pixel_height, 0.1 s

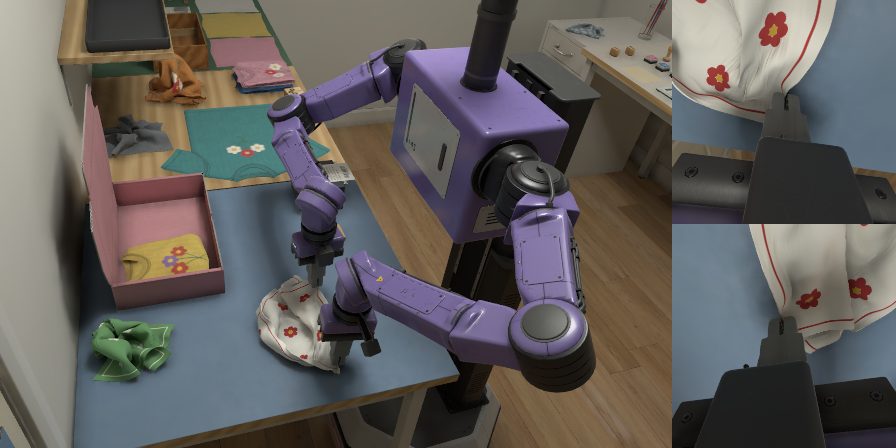R 18 849 826, 0 100 0, -92 0 -40, 2. L 67 876 653, -10 99 -2, 98 10 19, 2. Base. Camera 896, 5 64 76, 100 -7 0

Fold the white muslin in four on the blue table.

R314278047500500500503 L337349035502499493498 B500500500
